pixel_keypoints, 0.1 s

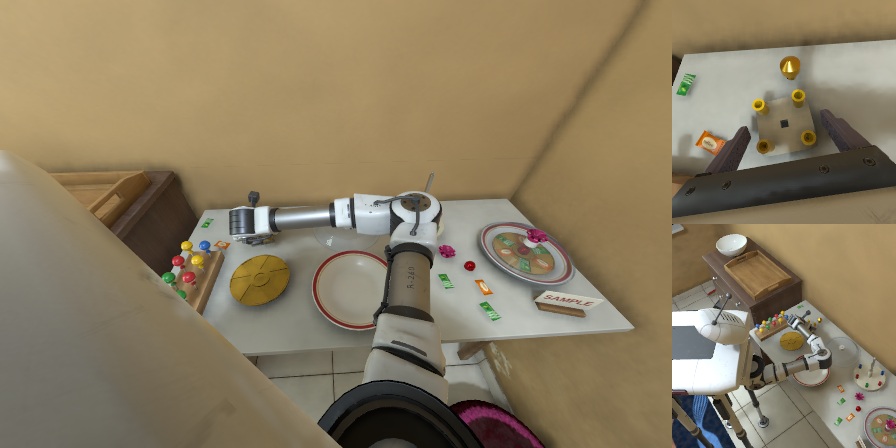R -246 26 723, -19 13 97, 96 -21 21, 98. Base. Head 34 44. Camera 1332, 0 -72 -69

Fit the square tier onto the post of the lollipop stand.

R418506524406517520442506520 B500500500
